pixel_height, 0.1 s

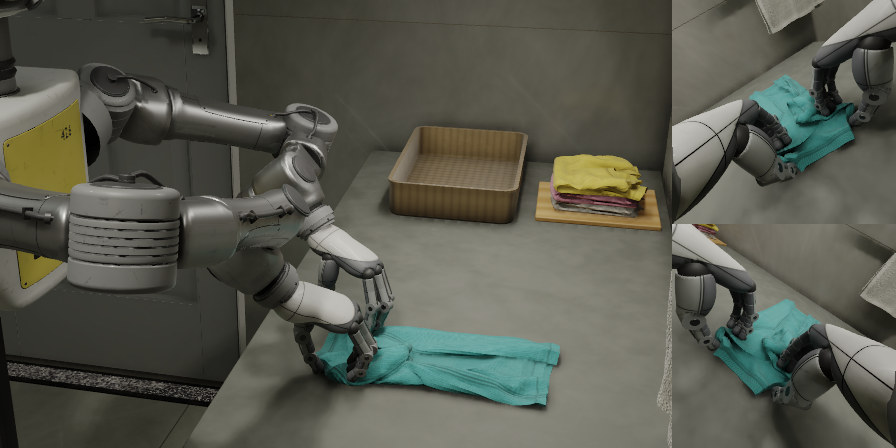R -2 707 1205, 7 98 17, 100 -7 -3, 30, tips 15 28 134, 25 75 135, 7 74 135, -11 74 131. L 22 707 1315, 1 98 -19, -92 8 38, 30, tips 15 -27 134, 25 -73 136, 7 -73 135, -11 -74 132. Base. Camera 726, 0 38 92, 100 0 0

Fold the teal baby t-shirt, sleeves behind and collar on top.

R336362018500500500493t501504500i500496500m500496500r500495500 L352325016500500501492t501496500i500506500m500505500r500506500 B500500500
